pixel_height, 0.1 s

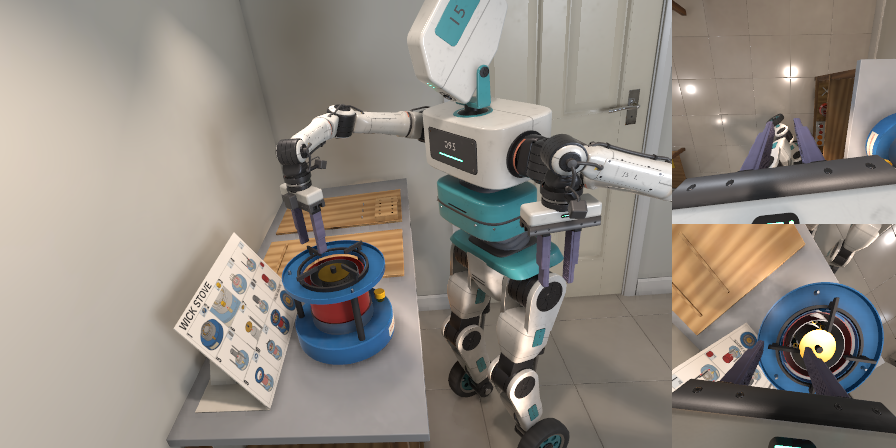R -166 571 1026, 0 100 0, 62 0 -78, 74. L 344 572 736, 0 100 0, -100 0 -3, 37. Base. Camera 829, -8 45 89, 98 18 0

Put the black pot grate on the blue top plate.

R314228289 L555276257 B500500500
